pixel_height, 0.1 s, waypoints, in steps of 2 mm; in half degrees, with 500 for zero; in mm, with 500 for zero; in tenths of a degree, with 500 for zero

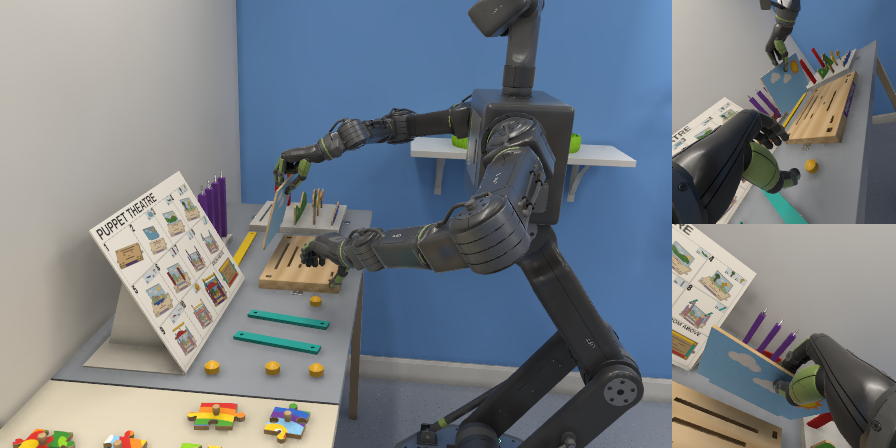R -123 418 1496, -38 93 -1, -92 -37 13, 0, tips 15 37 124, 24 51 126, 6 52 126, -10 42 56, -22 42 51. L -8 516 1191, -26 87 42, 46 49 -74, 45, tips 15 -17 124, 21 -76 125, 4 -77 125, -12 -78 122, -27 -79 109. Base. Camera 1413, 1 32 95, 100 -2 0

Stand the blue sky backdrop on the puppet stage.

R295195492500500505499t502515495i498491497m500493497r500500500l500500500 L325271448500500499499t500500500i500500500m500500500r500500500l500500500 B500500500
